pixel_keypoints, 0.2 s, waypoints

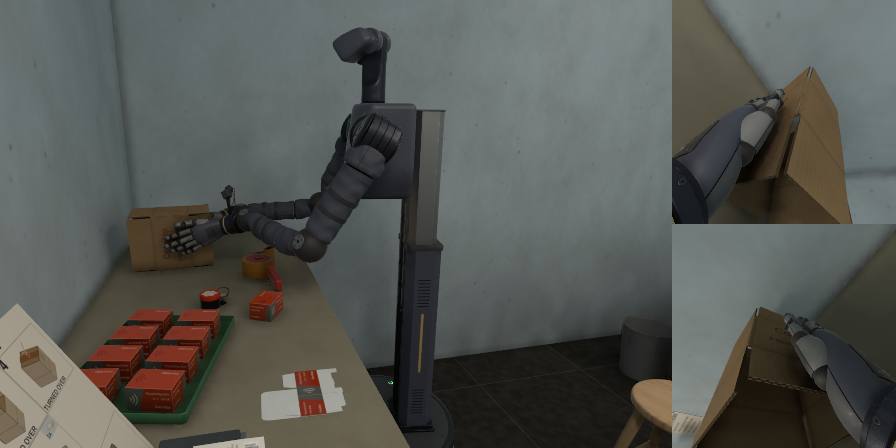R -507 0 1571, -18 24 -95, -97 10 20, 30, tips 55 104 74, 27 144 97, 5 153 102, -18 145 98, -40 123 85. L -487 8 1490, -69 -9 71, 66 -49 57, 29, tips 55 -104 74, 27 -141 100, 4 -154 102, -18 -145 98, -40 -123 85. Base. Camera 1320, 1 -97 -25

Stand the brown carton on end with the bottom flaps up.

R372490483363501483352503481t501500500i500499500m500500500r500501500l500500499 L372506517363494518348507515t499499500i500498497m500500500r500500500l500500500 B500500500
